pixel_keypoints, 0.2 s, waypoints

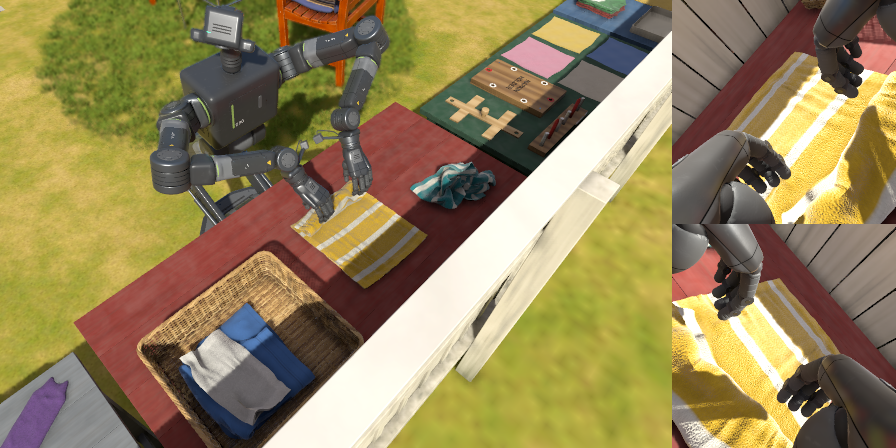R -61 -45 1414, -6 58 81, 91 36 -19, 47, tips 15 16 124, 21 78 125, 4 78 125, -12 79 121, -28 81 110. L 50 -127 1482, -6 58 81, -44 -75 50, 47, tips 15 -16 124, 21 -78 125, 4 -78 125, -13 -78 121, -27 -80 109. Base. Camera 1951, 2 -61 -79

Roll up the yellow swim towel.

R474432511467470507487479502t500500500i500500500m500500500l500500500 L510398510506429508517450499t500500500i500500500m500499500l500500500 B500500500
